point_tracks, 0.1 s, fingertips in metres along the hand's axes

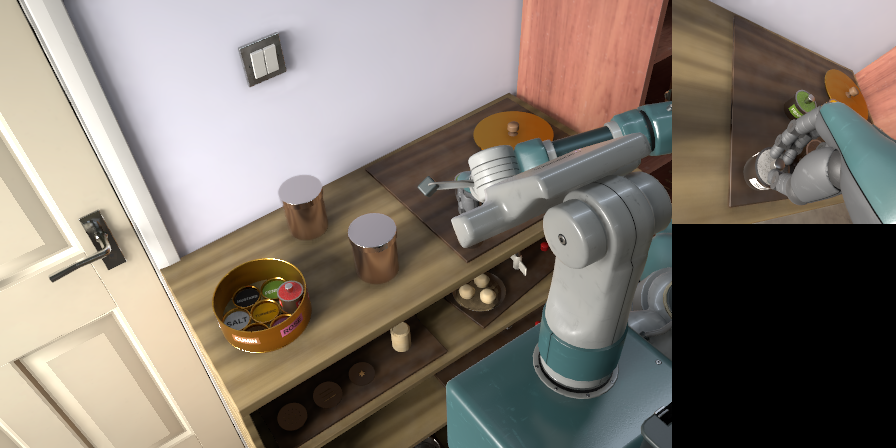R 249 -8 1169, 13 71 69, -3 -69 72, 11, tips 15 34 124, 24 59 125, 6 61 125, -10 41 66, -21 39 59. Base. Camera 900, -14 -71 -69
0: (471.2, 168.4, 1.086)
1: (471.6, 224.2, 1.158)
2: (468.5, 212.8, 1.180)
3 thumb: (0.015, 0.034, 0.124)
4 index: (0.024, 0.059, 0.125)
5 middle: (0.006, 0.061, 0.125)
6 ring: (-0.010, 0.041, 0.066)
7 little: (-0.021, 0.039, 0.059)
base: (0.000, 0.000, 0.000)

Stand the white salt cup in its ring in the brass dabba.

0: (471.1, 168.2, 1.086)
1: (471.2, 222.5, 1.161)
2: (468.9, 214.1, 1.177)
3 thumb: (0.015, 0.039, 0.124)
4 index: (0.024, 0.054, 0.125)
5 middle: (0.006, 0.057, 0.125)
6 ring: (-0.010, 0.041, 0.065)
